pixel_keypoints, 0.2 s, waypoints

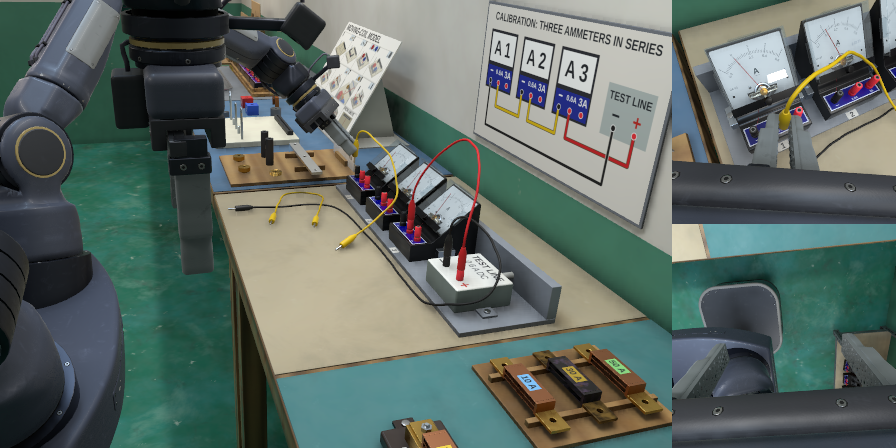R -111 -2 482, -3 91 40, 28 40 -87, 110. L 29 -152 1252, 67 72 17, -20 39 -90, 10. Base. Camera 479, 3 -91 -40

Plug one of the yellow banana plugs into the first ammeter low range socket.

R343254500 L478325507519392509521388502 B500500500
